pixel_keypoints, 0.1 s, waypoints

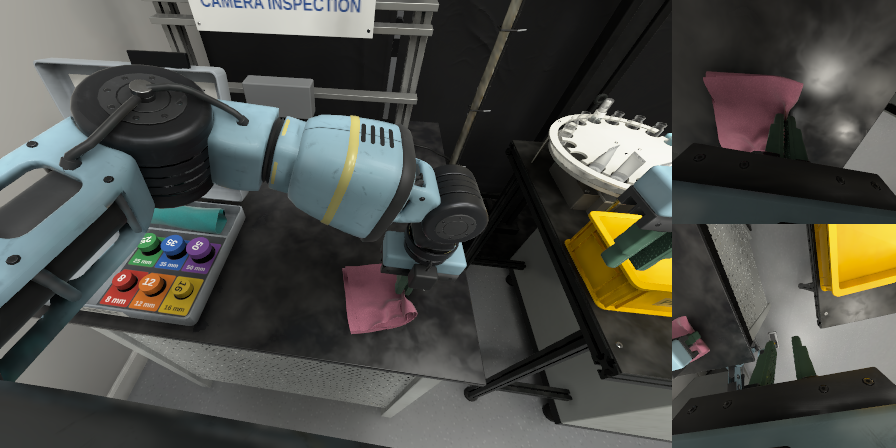R 366 42 348, 0 65 76, 99 11 -9, 23. L 119 109 486, -7 64 77, 99 12 -1, 4. Base. Head 8 50. Camera 466, 0 -64 -77

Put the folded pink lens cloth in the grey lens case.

R877441500 L586513441572581451555577452 B500500500 E497500
